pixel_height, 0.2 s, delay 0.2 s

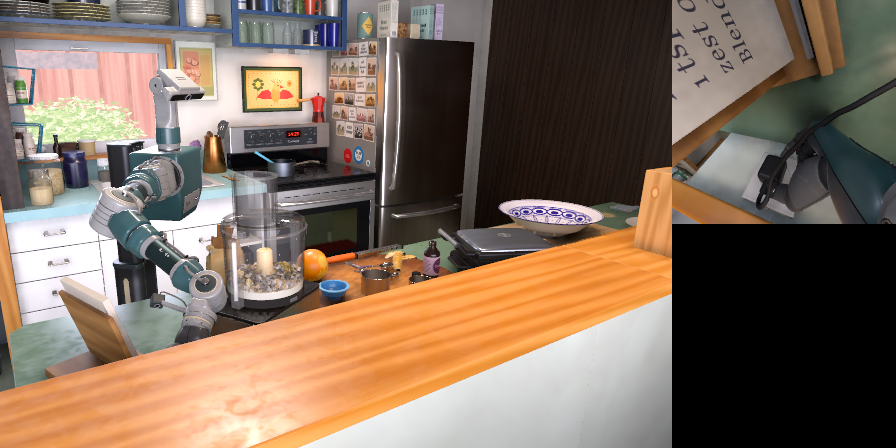R -307 538 821, -16 -1 -99, -2 100 -1, 20, tips 17 23 124, 15 71 125, 6 45 62, -10 43 56, -22 42 51. Base. Camera 612, 0 27 96, 100 -1 0

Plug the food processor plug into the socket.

R154391075501499500485t501530490i505468488m500500500r499500500l501499500 B500500500
